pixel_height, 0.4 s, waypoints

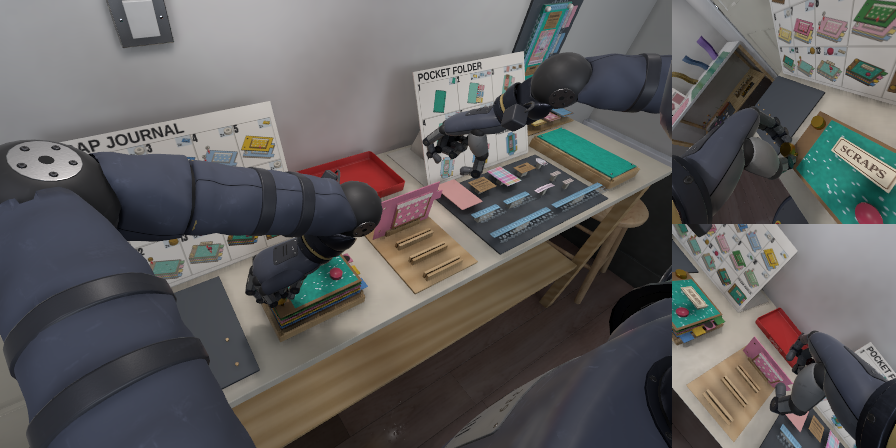R 234 380 556, 0 100 0, -77 0 64, 23, tips 16 20 107, 17 74 107, 6 44 74, -10 40 66, -22 39 59. L -66 501 351, 0 100 0, 99 0 13, 17, tips 14 -30 124, 23 -62 125, 7 -63 125, -10 -43 56, -22 -41 51. Base. Camera 598, 4 69 72, 100 -6 0

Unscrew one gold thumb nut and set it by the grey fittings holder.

R448169219500500500499t500500500i500500500m500500500r500500500l500500500 L265290102500563500485t502488496i499506498m500505498r500500500l500500500 B500500500
